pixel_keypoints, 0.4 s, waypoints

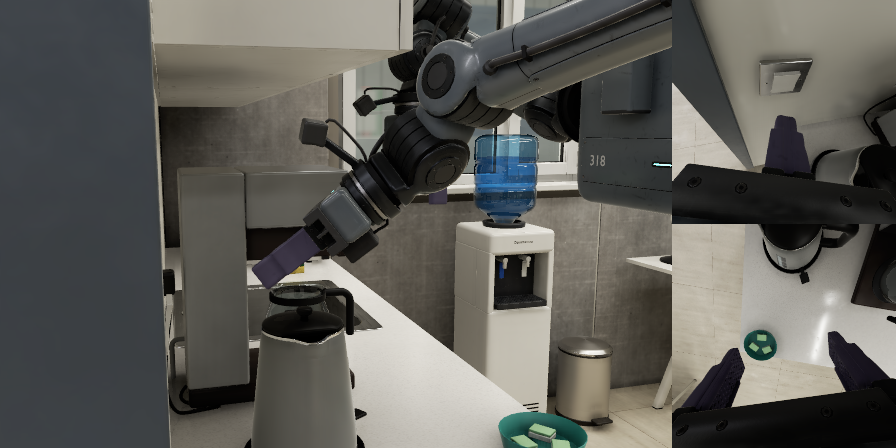R 119 -43 955, -1 100 6, -57 -6 82, 94. L -71 51 670, -78 60 16, 8 -15 99, 0. Camera 491, -1 -99 -15

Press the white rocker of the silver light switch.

R578338500 L479508525398603527393612521
